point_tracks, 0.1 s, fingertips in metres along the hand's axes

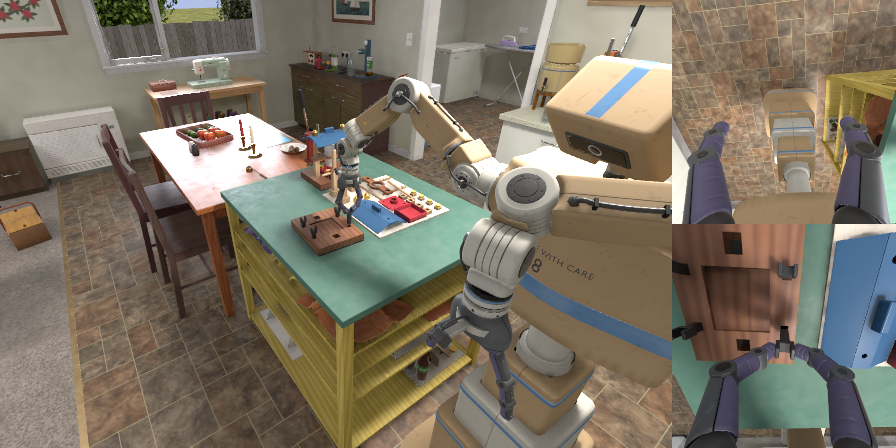R 48 -53 1324, 1 85 53, 86 -28 42, 16, tips 0 -16 145, 0 17 146. L 203 232 571, 2 85 53, -53 -44 72, 126, tips 0 75 146, 0 -74 147. Base. Camera 768, -2 -85 -53
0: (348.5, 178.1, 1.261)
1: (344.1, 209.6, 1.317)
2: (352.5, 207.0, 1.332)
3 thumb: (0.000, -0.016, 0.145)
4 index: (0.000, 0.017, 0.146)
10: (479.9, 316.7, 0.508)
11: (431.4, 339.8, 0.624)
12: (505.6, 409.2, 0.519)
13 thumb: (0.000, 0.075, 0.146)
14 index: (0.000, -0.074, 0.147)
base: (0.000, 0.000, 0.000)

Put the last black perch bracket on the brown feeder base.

0: (348.1, 178.5, 1.262)
1: (345.7, 209.4, 1.322)
2: (350.6, 207.8, 1.331)
3 thumb: (0.000, 0.009, 0.133)
4 index: (0.000, -0.020, 0.125)
10: (479.9, 316.6, 0.508)
11: (431.4, 339.7, 0.624)
12: (505.6, 409.0, 0.519)
